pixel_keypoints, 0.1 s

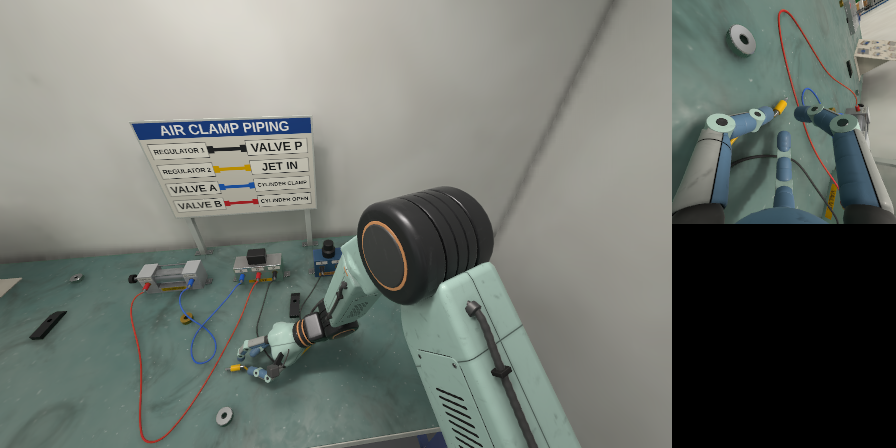R -205 324 607, -83 50 24, -38 -84 39, 29, tips 0 -22 146, 19 11 147, -20 11 147. Base. Head -7 38. Camera 1522, 0 -79 -61

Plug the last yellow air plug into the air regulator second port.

R442673507406715507403690502t500502500i497498499m503498499 B500500500
